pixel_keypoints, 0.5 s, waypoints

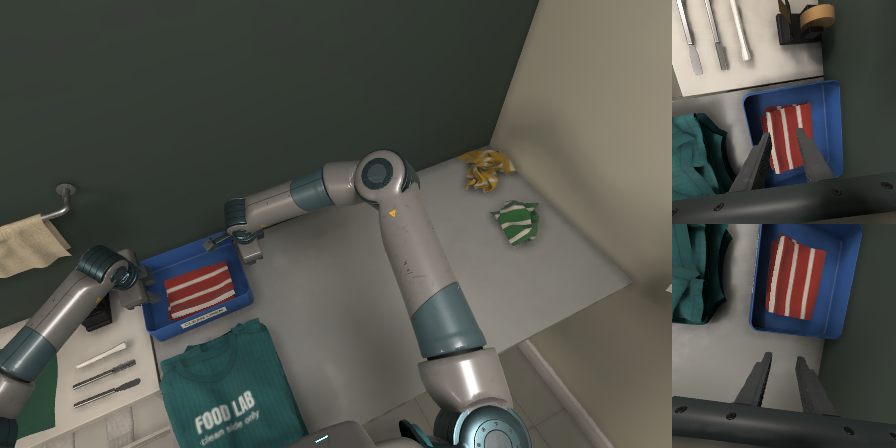R -243 82 1116, -14 37 92, -41 -87 29, 39. L -481 175 1059, -4 34 94, -41 -86 30, 40. Base. Camera 1119, -4 -61 -79

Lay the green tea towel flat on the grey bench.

R411520501417556501409528501 L299582500315581500321612500 B502376501
